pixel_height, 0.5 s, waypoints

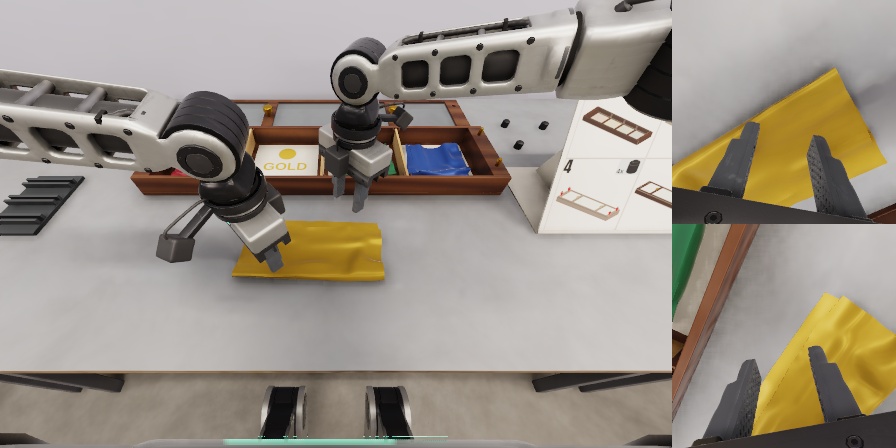R 22 346 332, -4 100 -3, 67 0 -74, 40. L -108 347 216, 3 100 4, -67 -1 74, 40. Base. Head 0 52. Camera 408, 0 79 62, 100 0 0

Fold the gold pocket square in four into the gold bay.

R321202050497436502500 L296263049503436497500 B500500500
